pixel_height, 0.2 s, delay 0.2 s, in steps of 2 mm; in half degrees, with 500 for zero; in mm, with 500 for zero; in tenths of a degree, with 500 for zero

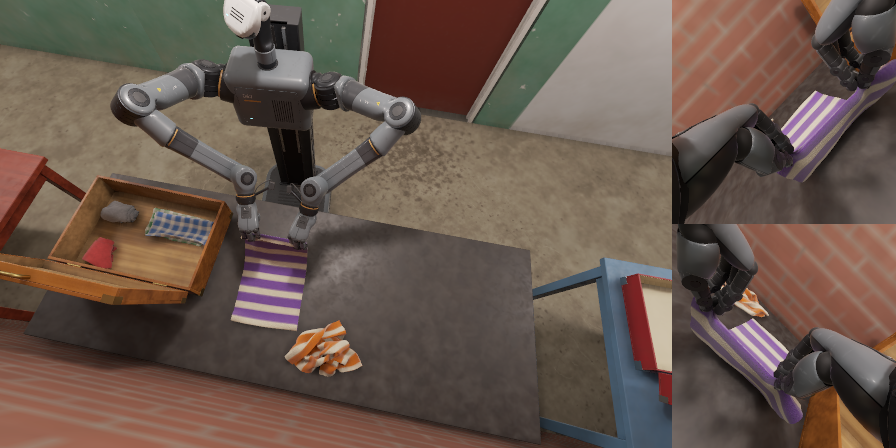R -258 1070 410, -1 98 -17, 5 -17 -98, 0, tips 17 39 124, 24 52 125, 6 53 125, -13 48 121. L -106 1069 383, -2 99 -17, 37 17 91, 0, tips 15 -39 124, 24 -54 126, 6 -52 126, -13 -48 121. Base. Camera 1999, 2 92 39, 100 -3 0

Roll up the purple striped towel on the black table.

R260227444507500499500t507542475i498473486m500486493r499501500 L301235445507500499500t508457475i498527486m500515491r500500500 B500500500
